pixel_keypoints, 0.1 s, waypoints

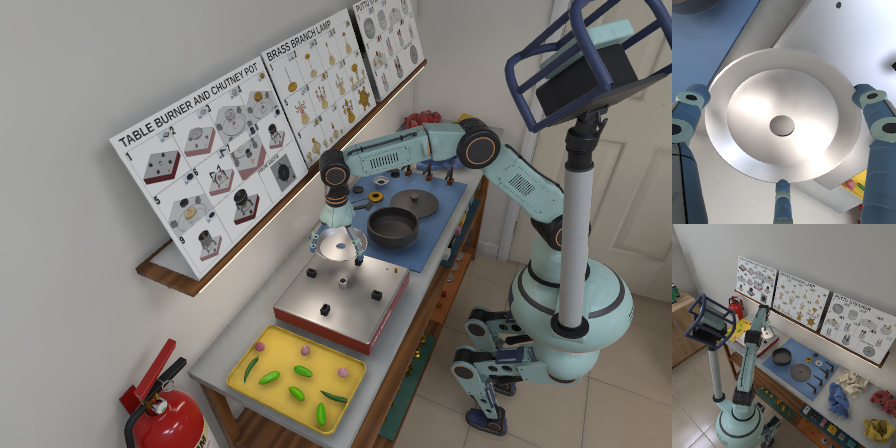R 11 54 1243, 6 77 64, -30 62 -72, 142, tips 0 -84 145, 69 37 147, -67 37 147. Base. Camera 1791, -7 -78 -62

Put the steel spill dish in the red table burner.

R500508459511531459495587463t501540506i453469501m543474502 B500500500
